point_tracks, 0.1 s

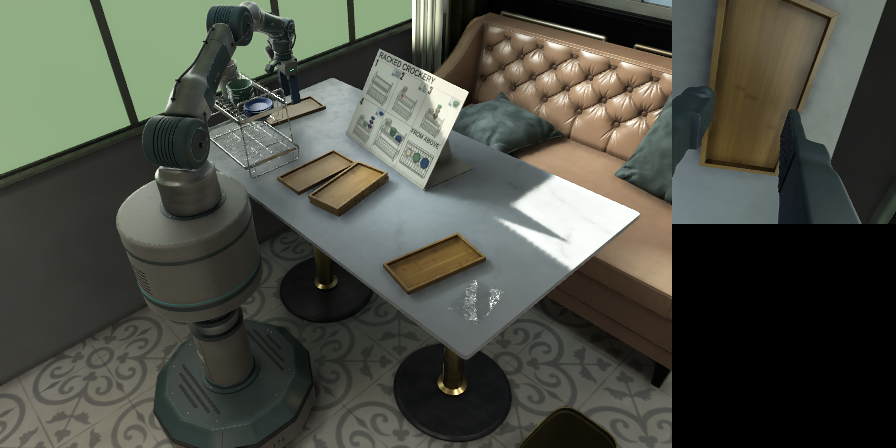R -180 -477 2093, 1 71 70, -52 -59 61, 64. Base. Camera 1717, -7 -78 -62
0: (283.2, 62.9, 2.009)
1: (291.2, 97.9, 2.068)
2: (280.5, 87.6, 2.119)
base: (0.000, 0.000, 0.000)

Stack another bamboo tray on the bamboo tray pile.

0: (283.5, 65.9, 2.017)
1: (291.1, 100.5, 2.077)
2: (280.9, 90.6, 2.126)
